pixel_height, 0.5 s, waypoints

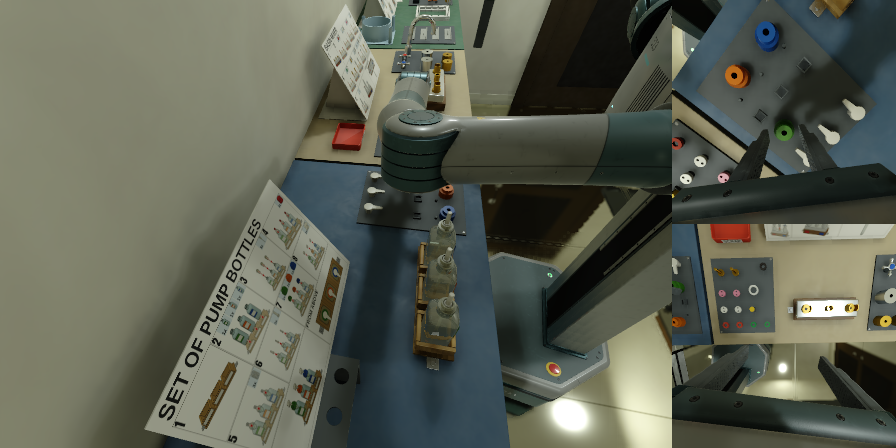R 412 386 1046, 0 100 0, 36 0 93, 128. L 151 619 693, 0 100 -1, -79 0 -61, 54. Base. Camera 662, -5 77 64, 100 7 0

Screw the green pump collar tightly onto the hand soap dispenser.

R480033276500500500500 L400180019501501501500 B500500500
